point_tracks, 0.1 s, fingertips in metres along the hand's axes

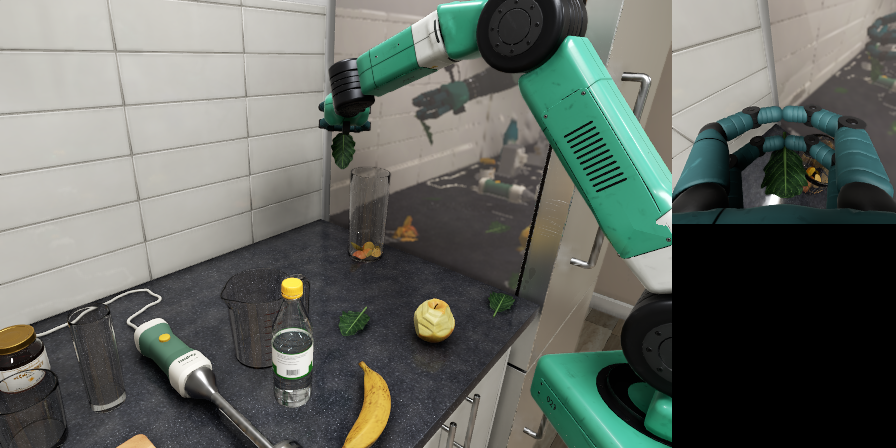R 19 -237 980, -3 0 100, 100 4 3, 0, tips 18 -8 130, 18 5 130, -18 8 131, -18 -7 131. Camera 507, 3 -92 -39
0: (346.1, 106.1, 0.860)
1: (338.7, 120.2, 0.980)
2: (347.4, 120.6, 0.980)
3 thumb: (0.018, -0.008, 0.130)
4 index: (0.018, 0.005, 0.130)
5 middle: (-0.018, 0.008, 0.131)
6 ring: (-0.018, -0.007, 0.131)

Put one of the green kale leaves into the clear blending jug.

0: (356.6, 96.4, 0.873)
1: (354.9, 114.4, 0.994)
2: (363.6, 115.0, 0.991)
3 thumb: (0.018, -0.007, 0.130)
4 index: (0.018, 0.004, 0.129)
5 middle: (-0.018, 0.005, 0.129)
6 ring: (-0.018, -0.005, 0.129)
